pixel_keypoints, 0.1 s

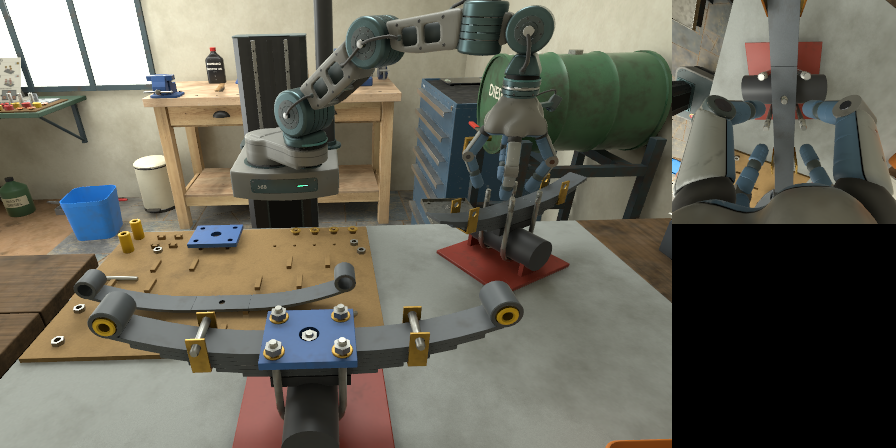R 319 -81 783, 3 88 47, -29 46 -84, 73, tips 0 -46 157, 46 0 157, 0 46 157, -46 0 158. Base. Camera 487, -2 -89 -46

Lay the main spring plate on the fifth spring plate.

R676335498666417499669444492t500499500i500500500m500500500r501500500 B500500500
